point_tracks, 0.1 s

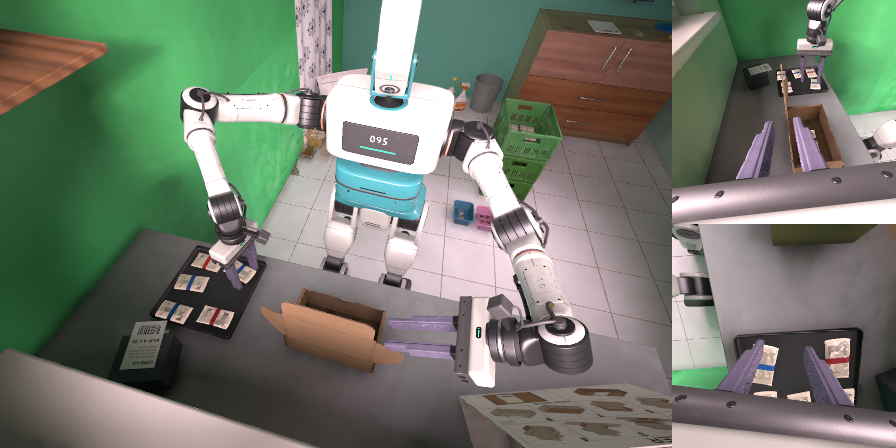R -248 139 932, -2 67 74, -46 65 -61, 62. L 107 202 621, -81 13 57, 28 -76 59, 30. Base. Camera 878, 2 -66 -75
0: (236.2, 246.6, 0.844)
1: (253.6, 263.1, 0.957)
2: (235.1, 285.2, 0.908)
10: (461.3, 337.3, 0.553)
11: (396.4, 320.8, 0.635)
12: (391.3, 346.8, 0.606)
base: (0.000, 0.000, 0.000)

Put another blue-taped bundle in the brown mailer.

0: (229.0, 239.3, 0.882)
1: (247.2, 255.5, 0.996)
2: (228.6, 276.2, 0.949)
10: (461.0, 337.0, 0.553)
11: (396.1, 320.5, 0.635)
12: (391.1, 346.5, 0.606)
